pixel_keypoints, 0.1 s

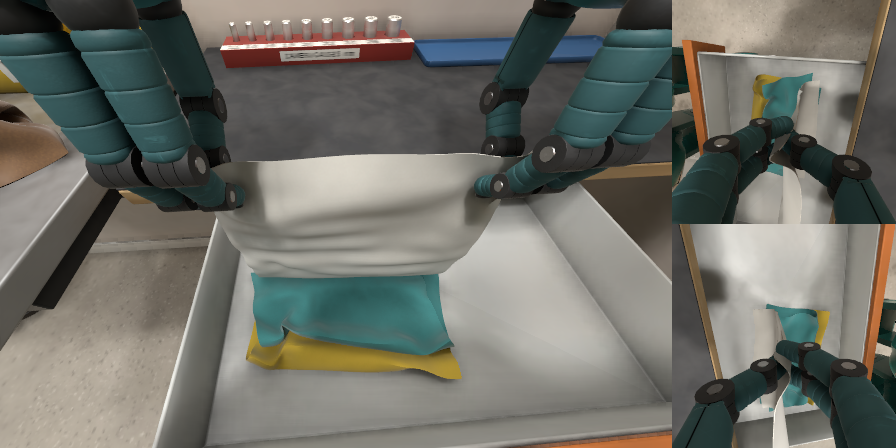R 119 -35 159, 2 68 74, 7 73 -68, 0, tips 0 -3 145, 12 2 146, -12 4 146. L -81 -24 148, 2 68 73, -8 -73 68, 0, tips 0 3 145, 12 0 146, -12 -2 145. Base. Head -4 56. Camera 1030, 0 -56 -83

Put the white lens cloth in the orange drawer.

R849091558658444505675470502t500530478i500475484m500475484 L214086573383466507374495504t500468477i500526483m500524485 B500500500
